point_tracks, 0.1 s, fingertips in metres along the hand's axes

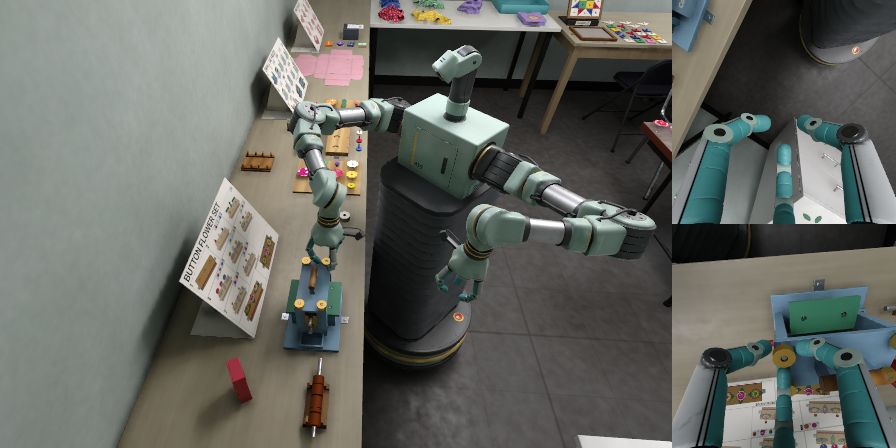R -28 107 1161, -5 76 64, -62 48 -62, 33, tips 0 -24 146, 21 12 146, -21 12 147. L 304 164 1005, -9 68 72, 45 -62 64, 36, tips 0 26 147, 22 -13 146, -23 -13 147. Base. Camera 1056, 0 -71 -70
0: (326.9, 228.7, 1.084)
1: (331.0, 254.8, 1.178)
2: (319.6, 264.4, 1.145)
3 thumb: (0.000, -0.024, 0.146)
4 index: (0.021, 0.012, 0.146)
5 middle: (-0.021, 0.012, 0.147)
10: (470.4, 258.2, 0.918)
11: (457.2, 279.6, 1.023)
12: (451.6, 295.5, 0.987)
13 thumb: (0.000, 0.026, 0.147)
14 index: (0.022, -0.013, 0.146)
15 middle: (-0.023, -0.013, 0.147)
base: (0.000, 0.000, 0.000)

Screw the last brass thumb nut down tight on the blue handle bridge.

0: (326.8, 228.8, 1.084)
1: (330.9, 254.9, 1.178)
2: (319.7, 264.5, 1.145)
3 thumb: (0.000, -0.023, 0.147)
4 index: (0.020, 0.011, 0.147)
5 middle: (-0.019, 0.011, 0.147)
10: (470.4, 258.1, 0.918)
11: (457.3, 279.5, 1.023)
12: (451.6, 295.3, 0.988)
